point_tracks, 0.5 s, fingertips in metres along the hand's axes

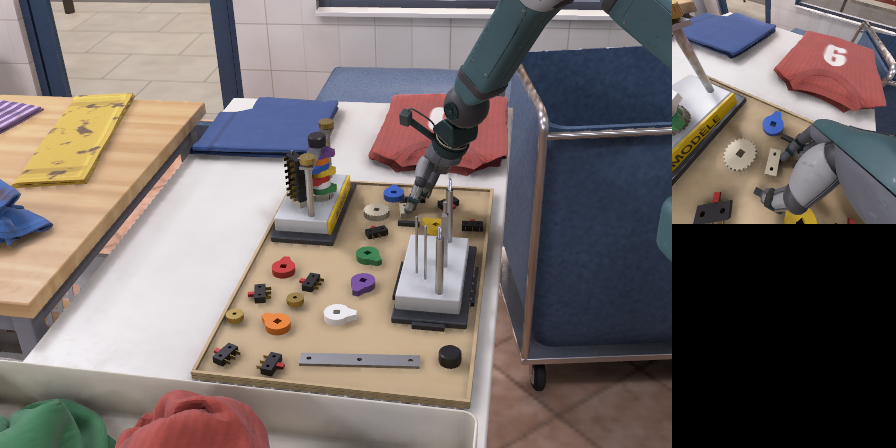R 141 -35 1541, -43 88 21, 22 -12 97, 29, tips 15 16 124, 15 76 125, 6 44 74. Base. Camera 805, -5 -86 -52
0: (440.6, 145.3, 1.516)
1: (409.5, 205.1, 1.517)
2: (413.0, 202.6, 1.565)
3 thumb: (0.015, 0.016, 0.124)
4 index: (0.015, 0.076, 0.125)
5 middle: (0.006, 0.044, 0.074)
base: (0.000, 0.000, 0.000)

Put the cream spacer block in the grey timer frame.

0: (440.4, 140.6, 1.500)
1: (406.6, 199.7, 1.520)
2: (405.3, 190.0, 1.566)
4 index: (0.015, 0.078, 0.125)
